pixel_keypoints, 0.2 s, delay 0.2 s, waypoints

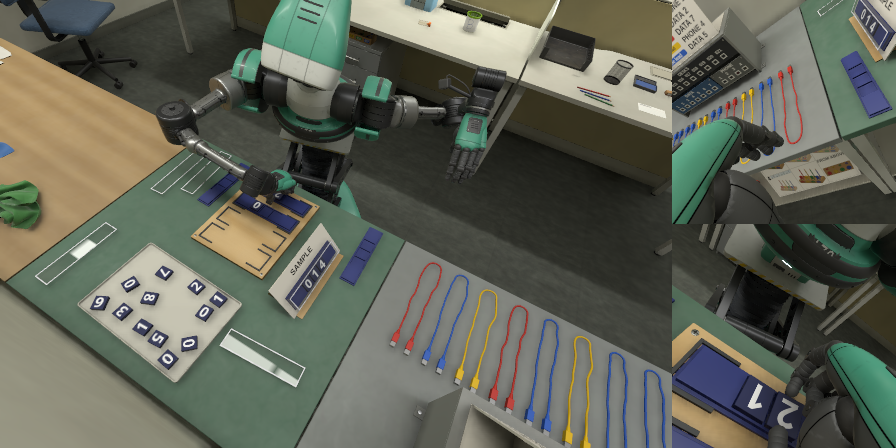R -183 -92 1035, -9 50 86, 49 -73 48, 18, tips 17 24 107, 17 68 108, 6 45 63, -10 42 56, -22 41 51. L 321 -170 911, -9 59 80, 25 -77 59, 96, tips 15 12 123, 21 -106 124, 4 -106 125, -13 -107 122, -28 -104 102. Base. Camera 821, 9 -59 -81

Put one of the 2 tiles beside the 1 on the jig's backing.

R444420508440459507444453501t500506498i501493497m500500500r500500501l501499501 L632355500614388500613429501 B500500500
